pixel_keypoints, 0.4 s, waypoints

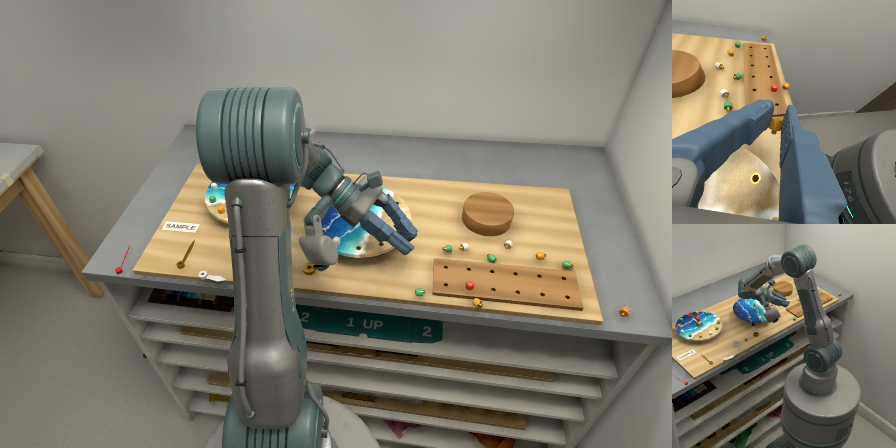R 136 42 911, 78 63 5, -50 66 -55, 14. Base. Camera 789, -5 -71 -71

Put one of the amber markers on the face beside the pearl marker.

R452500520511490537513505538 B500500500
